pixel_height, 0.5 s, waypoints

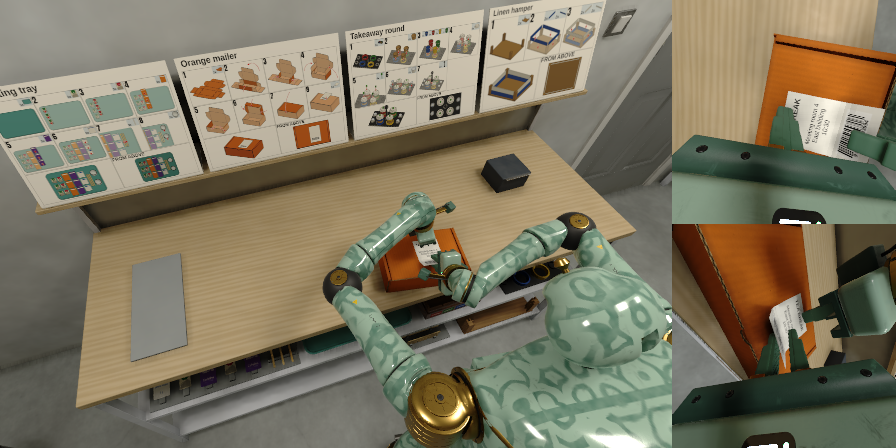R 284 904 562, -12 64 76, -9 -77 63, 14. L 274 917 655, 31 92 23, 13 19 -97, 0. Base. Camera 1007, 0 79 61, 100 1 0

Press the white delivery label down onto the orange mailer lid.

R437265109499499499501 L425237088500499501500 B500500500
